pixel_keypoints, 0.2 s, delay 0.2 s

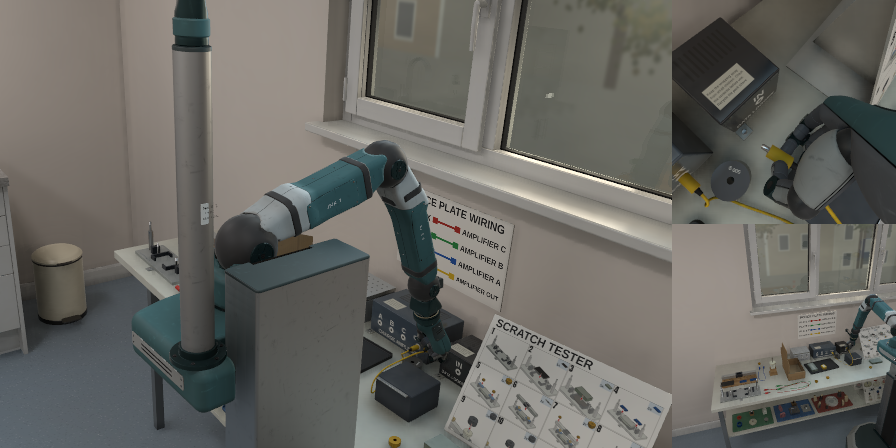R 231 328 1721, -27 51 82, 61 75 -26, 3, tips 18 34 106, 18 58 108, 6 45 63. Base. Camera 1012, 6 -93 -36

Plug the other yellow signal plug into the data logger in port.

R621694501603712502606720503t501508496i502492496m500499500 B500500500
